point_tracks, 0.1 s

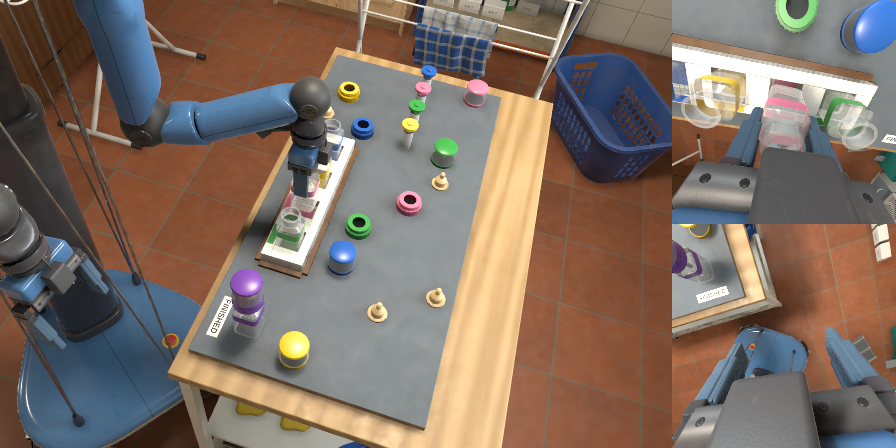R -394 135 953, 23 68 70, -39 72 -57, 94. L -61 -88 1288, -8 60 79, -30 75 -60, 50. Base. Camera 1950, 7 -60 -80
0: (31.4, 261.5, 0.869)
1: (98.9, 282.9, 0.985)
2: (51.5, 342.9, 0.920)
10: (308.0, 138.6, 1.193)
11: (299.8, 192.1, 1.268)
12: (310.7, 168.3, 1.309)
base: (0.000, 0.000, 0.000)

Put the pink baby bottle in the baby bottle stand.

0: (30.9, 261.2, 0.869)
1: (98.5, 282.7, 0.985)
2: (51.1, 342.6, 0.920)
10: (307.4, 141.1, 1.198)
11: (300.1, 192.8, 1.275)
12: (309.5, 171.9, 1.311)
